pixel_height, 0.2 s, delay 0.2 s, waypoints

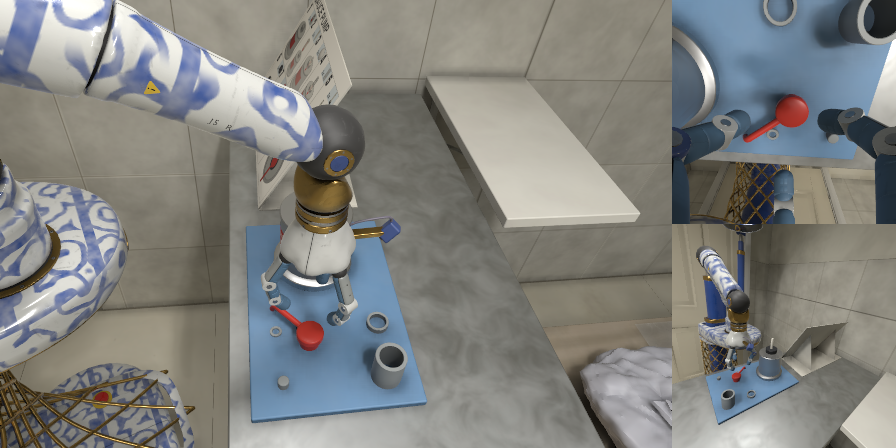R 17 536 411, 0 100 0, -29 0 -96, 62, tips 0 -39 147, 34 19 147, -34 19 146. Base. Camera 644, 6 69 72, 100 -9 0

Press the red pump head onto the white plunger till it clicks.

R312312083499491500499t500500500i500500500m500500501 B500500500
